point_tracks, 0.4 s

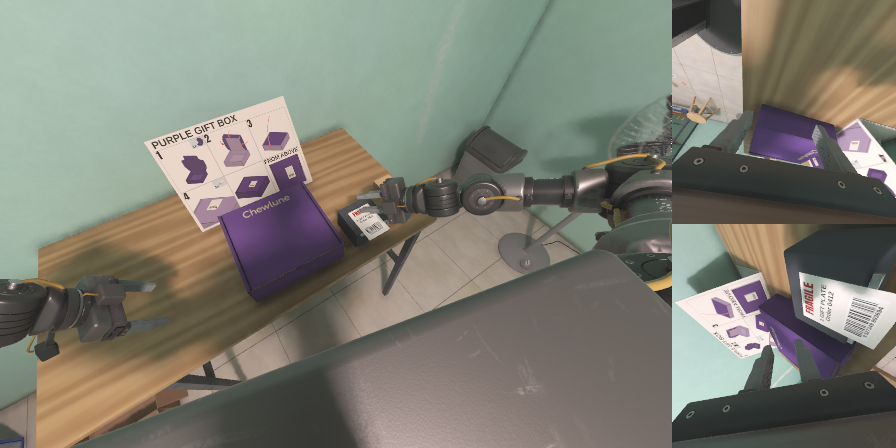R 78 -59 709, -79 0 61, 30 87 38, 30. L -390 171 542, 40 23 89, -61 -66 44, 84. Base. Camera 715, 0 -55 -83
0: (403.9, 199.3, 0.635)
1: (360.5, 193.7, 0.699)
2: (365.2, 209.9, 0.719)
10: (80.7, 306.9, 0.436)
11: (146.3, 284.4, 0.565)
12: (160.4, 323.3, 0.519)
base: (0.000, 0.000, 0.000)

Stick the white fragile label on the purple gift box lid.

0: (404.2, 199.7, 0.634)
1: (360.7, 194.1, 0.698)
2: (365.4, 210.2, 0.718)
10: (80.1, 307.7, 0.434)
11: (145.9, 285.0, 0.564)
12: (160.0, 323.9, 0.519)
base: (0.010, -0.001, -0.124)
